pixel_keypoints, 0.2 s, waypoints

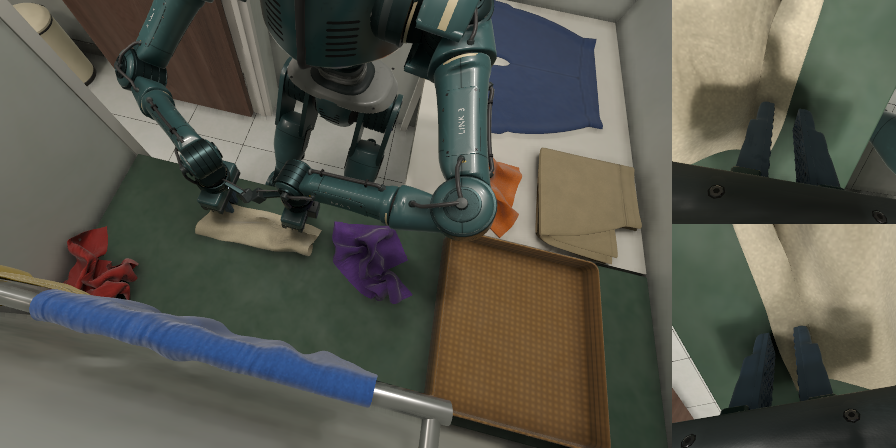R -267 -51 784, -5 35 93, -26 90 -35, 17. L -86 -9 776, -4 35 94, 26 -90 35, 17. Base. Camera 1530, 5 -36 -93

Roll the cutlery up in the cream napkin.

R379429482398452486390477482 L461457480467476485462501481 B500500500
